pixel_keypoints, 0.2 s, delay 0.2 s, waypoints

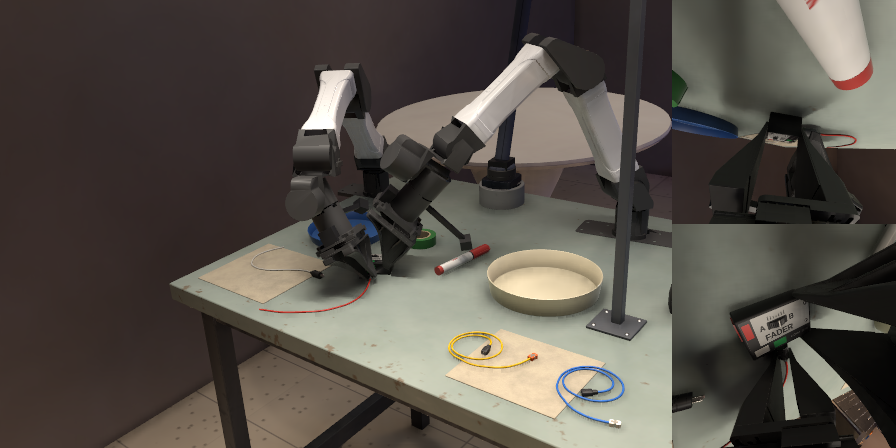R 62 90 1342, 48 88 4, 82 -43 -37, 13. L 103 66 1372, -59 68 43, -22 38 -90, 39. Camera 613, -9 -92 -38

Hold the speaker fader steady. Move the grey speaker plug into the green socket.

R500484501526574499537566502 L593484500551558503555542496
